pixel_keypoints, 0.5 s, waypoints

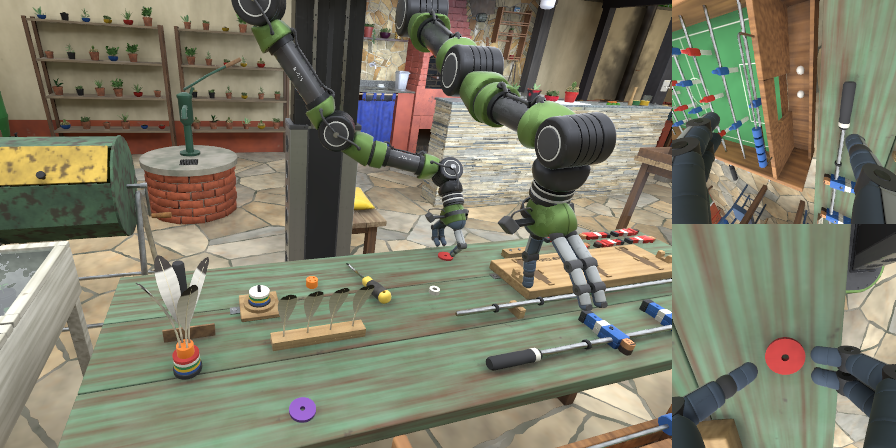R 333 81 1167, -6 90 42, -29 -42 86, 49, tips 0 -33 130, 12 33 131, -12 33 131. L 353 103 619, 14 99 5, -12 -3 99, 126, tips 0 75 145, 12 -74 147, -12 -74 147. Base. Camera 571, 6 -90 -42

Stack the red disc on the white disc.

R615494509612555512602540505t500500500i500500501m500501501 L709484500690582500752609500 B500500500
